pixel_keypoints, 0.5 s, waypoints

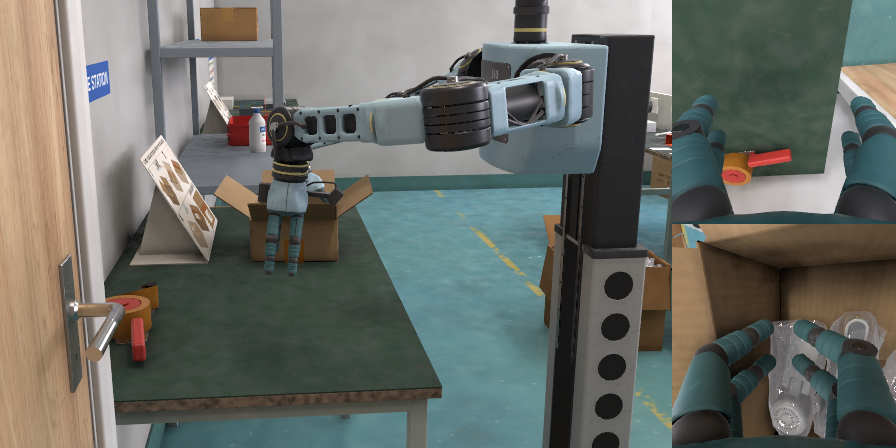R -35 1 2028, 38 92 6, -92 38 9, 16, tips 19 -16 132, 19 16 131, -19 16 131, -19 -16 131. L -89 55 1346, -9 97 24, 0 24 -97, 112, tips 19 66 131, 19 -66 131, -19 -66 131, -19 66 131. Base. Camera 1328, -1 -97 -25

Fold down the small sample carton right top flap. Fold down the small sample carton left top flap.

R460350470483414478467422473t500500501i500500500m500500500r500500500 L452444500t500500500r500501500 B500500500
